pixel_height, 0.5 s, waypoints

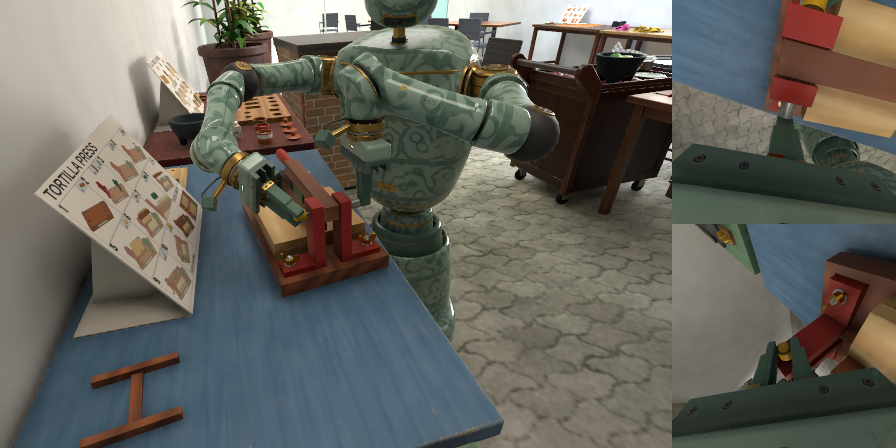R -83 337 604, 76 43 -49, -20 87 45, 18. L 43 333 656, 0 100 -1, -38 1 92, 0. Base. Camera 483, -2 51 86, 100 3 0

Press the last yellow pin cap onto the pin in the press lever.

R297214145500500500482 L362198149 B500500500
